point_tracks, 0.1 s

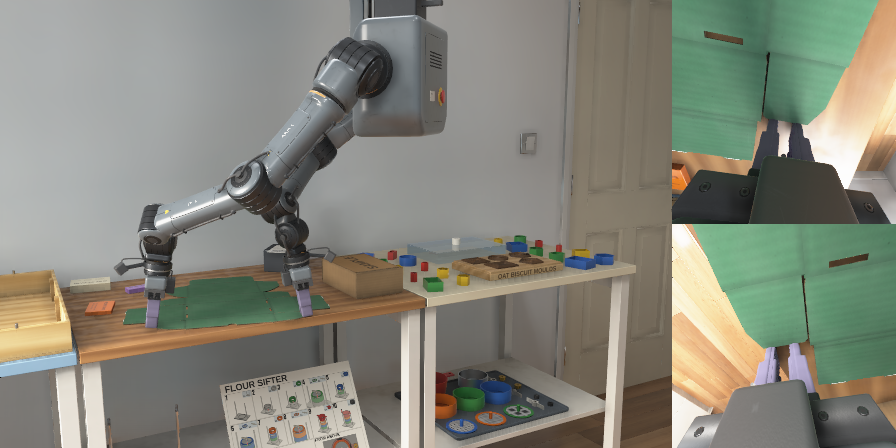R -78 225 1744, 16 97 19, -22 -15 96, 15. L -458 242 1663, -13 98 13, 22 15 -96, 16. Base. Camera 515, -2 -99 -16
0: (297.0, 265.1, 1.721)
1: (306.3, 311.0, 1.727)
2: (303.9, 307.2, 1.761)
10: (155.9, 273.5, 1.648)
11: (150.7, 322.6, 1.646)
12: (151.4, 318.3, 1.681)
base: (0.000, 0.000, 0.000)

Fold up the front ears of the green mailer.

0: (296.5, 264.1, 1.722)
1: (305.0, 310.0, 1.728)
2: (302.3, 306.2, 1.763)
10: (159.1, 273.1, 1.642)
11: (154.7, 322.5, 1.639)
12: (154.9, 318.3, 1.674)
